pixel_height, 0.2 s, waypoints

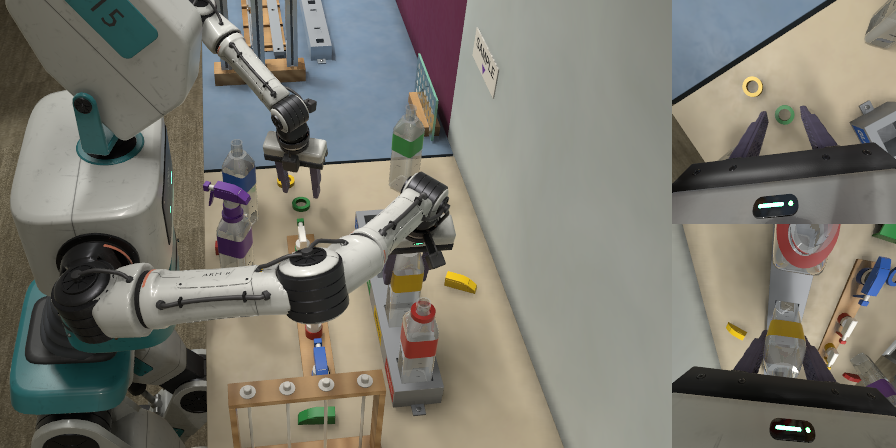R 148 1084 1018, -3 97 25, -99 0 -13, 55. L -57 1190 1382, 7 97 24, 97 -1 -26, 60. Base. Camera 1241, 1 68 73, 100 -2 0

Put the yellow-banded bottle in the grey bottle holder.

R403280140500500500491 L300188051 B500500500
